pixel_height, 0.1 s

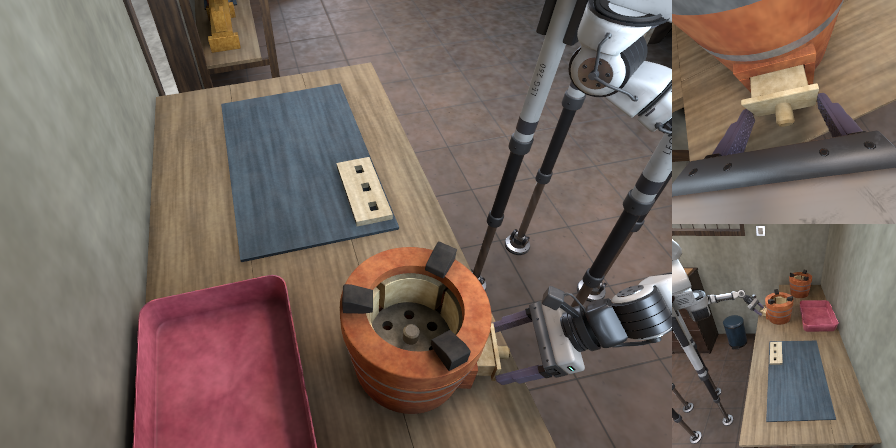R 242 788 373, -77 63 4, 5 0 100, 83. Base. Camera 834, -4 76 65, 100 5 0

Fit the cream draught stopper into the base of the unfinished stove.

R491351046500500500490
